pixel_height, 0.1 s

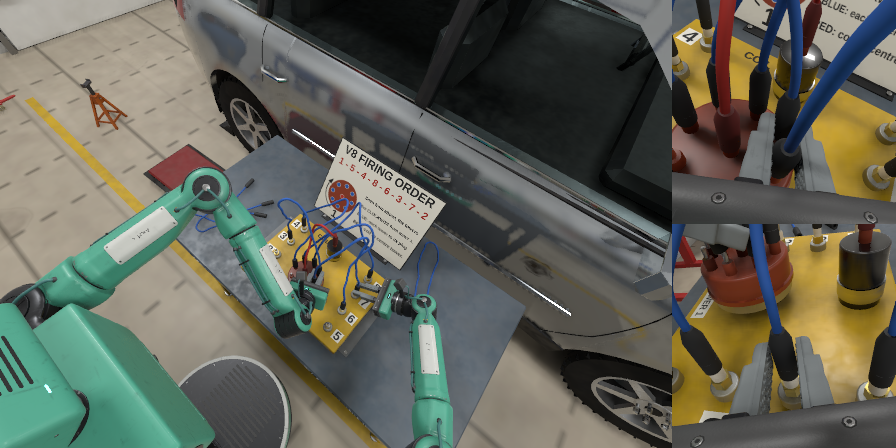R 124 924 331, -84 36 41, 44 0 90, 19. L -8 877 358, 26 52 81, 95 0 -31, 15. Base. Camera 1023, 5 85 53, 100 -6 0

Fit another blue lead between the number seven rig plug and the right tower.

R358288101500500500511 L317272148501500499485 B500500500
